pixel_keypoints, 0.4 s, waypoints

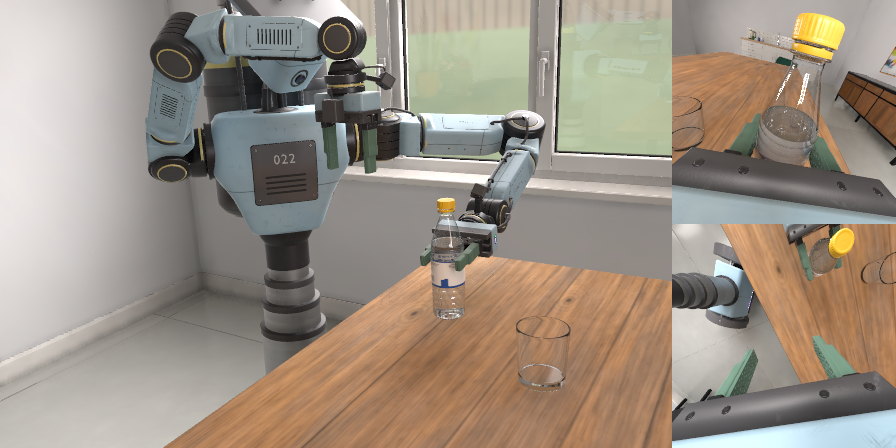R 26 -103 1110, 7 96 27, 71 14 -69, 78. L 189 65 1144, -55 40 -73, -82 -10 56, 56. Camera 1295, -6 -96 -28

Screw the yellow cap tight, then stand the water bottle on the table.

R507302499490404501533411498 L638534508594572507630582510
